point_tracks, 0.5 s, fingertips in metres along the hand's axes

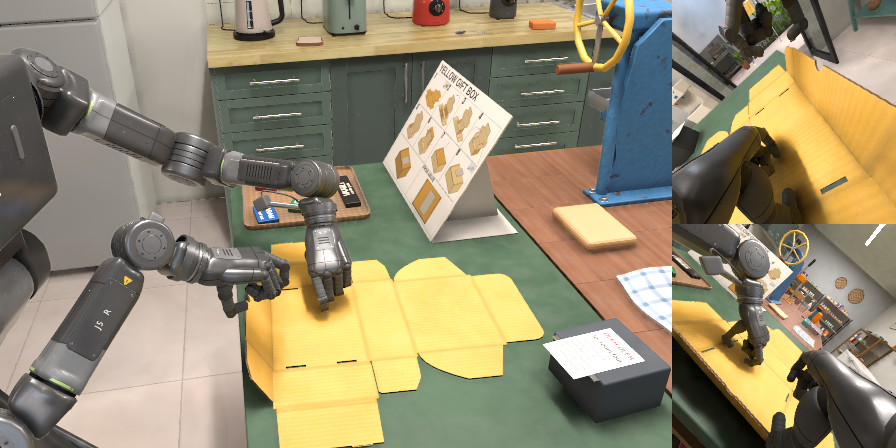R -113 123 993, 32 77 55, 87 -47 15, 28, tips 16 17 106, 16 77 108, 6 44 74, -10 40 66, -22 39 60. L -28 141 1160, 4 88 48, -16 -47 87, 27, tips 16 -18 106, 16 -76 107, 6 -44 74, -10 -40 66, -21 -39 59. Base. Camera 688, -3 -87 -49
0: (230.9, 243.9, 0.927)
1: (249.1, 309.0, 0.990)
2: (276.0, 294.0, 0.997)
3 thumb: (0.016, 0.017, 0.106)
4 index: (0.016, 0.077, 0.108)
5 middle: (0.006, 0.044, 0.074)
6 ring: (-0.010, 0.040, 0.066)
7 little: (-0.022, 0.039, 0.060)
10: (316.2, 243.4, 1.102)
11: (318.1, 292.6, 1.180)
12: (321.7, 307.4, 1.139)
13 thumb: (0.016, -0.018, 0.106)
14 index: (0.016, -0.076, 0.107)
15 middle: (0.006, -0.044, 0.074)
16 ring: (-0.010, -0.040, 0.066)
17 little: (-0.021, -0.039, 0.059)
base: (0.000, 0.000, 0.000)

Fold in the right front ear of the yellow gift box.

0: (225.8, 288.5, 0.865)
1: (237.4, 356.5, 0.926)
2: (262.5, 336.7, 0.948)
5 middle: (0.006, 0.044, 0.075)
7 little: (-0.021, 0.039, 0.060)
10: (315.6, 248.7, 1.108)
11: (316.9, 296.3, 1.188)
12: (320.5, 312.3, 1.145)
13 thumb: (0.015, -0.015, 0.107)
14 index: (0.015, -0.078, 0.109)
17 little: (-0.021, -0.039, 0.060)
